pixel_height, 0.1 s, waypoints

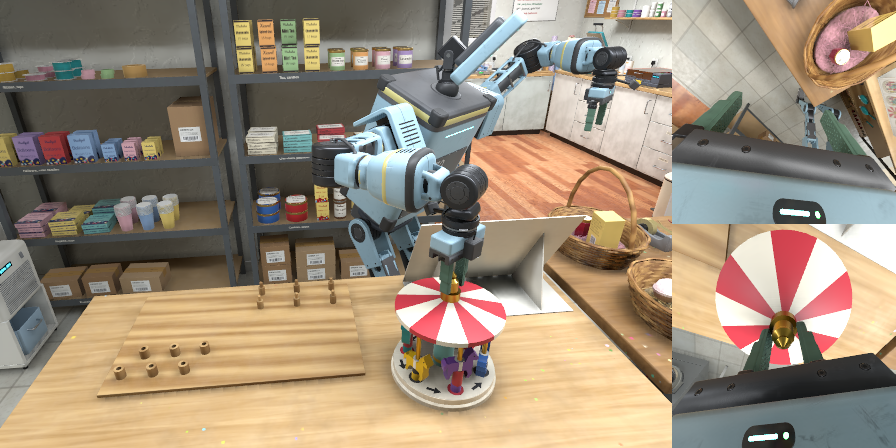R 224 491 730, -1 100 0, 77 0 64, 35. L 861 348 1450, 0 100 0, -69 0 -72, 110. Base. Camera 727, -1 44 90, 100 2 0

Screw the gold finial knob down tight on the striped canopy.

R451282237500505500465 L593123380500500500500 B500500500
